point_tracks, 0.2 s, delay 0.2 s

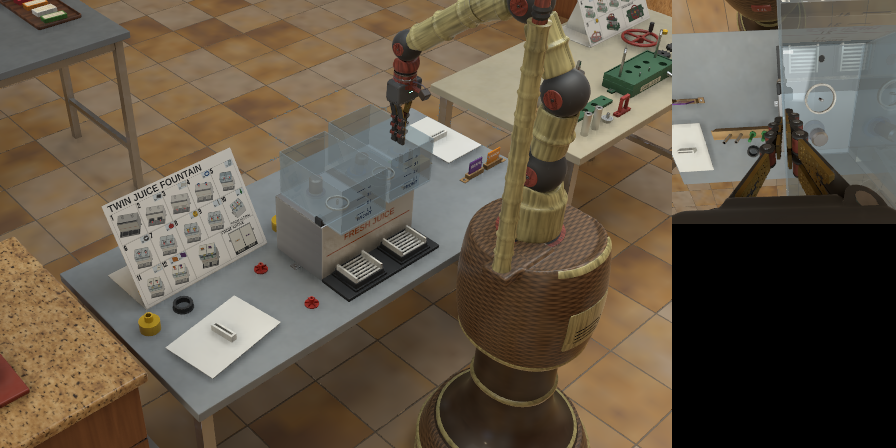R 181 -249 2486, -3 81 59, -75 38 -55, 3. Base. Camera 1616, 1 -79 -61
0: (402.2, 97.2, 2.415)
1: (401.9, 133.7, 2.492)
2: (396.3, 136.3, 2.480)
base: (0.000, 0.000, 0.000)

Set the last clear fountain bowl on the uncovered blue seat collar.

0: (403.2, 97.2, 2.416)
1: (402.0, 134.2, 2.491)
2: (397.0, 136.3, 2.480)
